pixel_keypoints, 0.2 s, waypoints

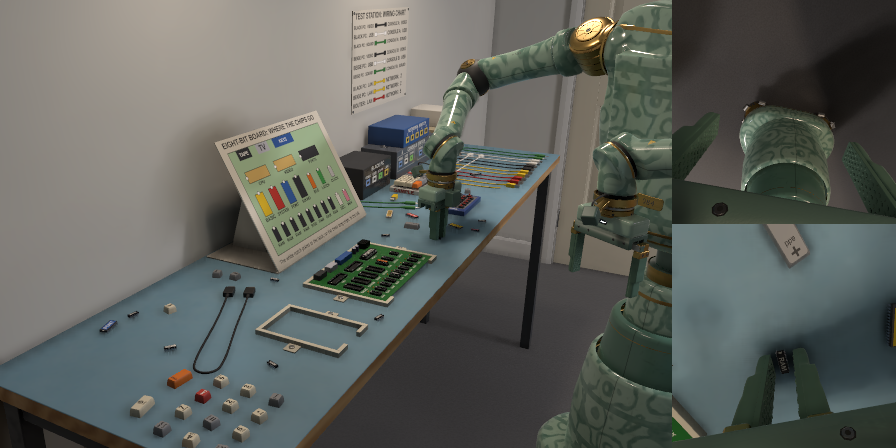R 242 22 1568, -1 94 35, 68 -25 69, 18. L 465 92 1150, -1 94 34, -50 -30 81, 110. Base. Camera 574, 0 -94 -34

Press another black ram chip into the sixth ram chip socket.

R602440500597514504602510496 L775480500734558500795598500 B500500500
